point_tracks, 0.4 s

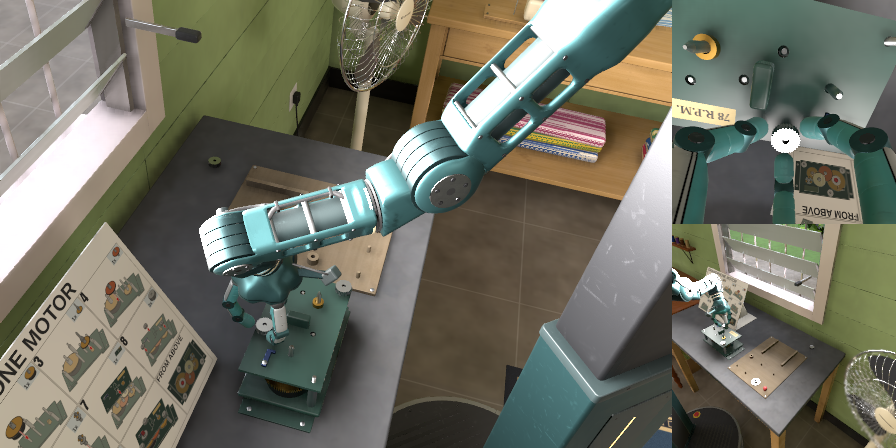R -107 148 973, -8 71 70, -54 56 -63, 33, tips 0 -25 152, 22 13 153, -21 12 152. Base. Camera 892, 9 -71 -70
0: (265.4, 268.2, 0.889)
1: (275.2, 309.0, 0.990)
2: (253.9, 331.8, 0.956)
3: (0.000, -0.025, 0.152)
4: (0.022, 0.013, 0.153)
5: (-0.021, 0.012, 0.152)
base: (0.000, 0.000, 0.000)

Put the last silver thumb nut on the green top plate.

0: (265.4, 251.0, 0.885)
1: (271.0, 290.7, 0.989)
2: (256.6, 318.8, 0.949)
3: (0.000, -0.027, 0.152)
4: (0.024, 0.014, 0.153)
5: (-0.023, 0.013, 0.152)
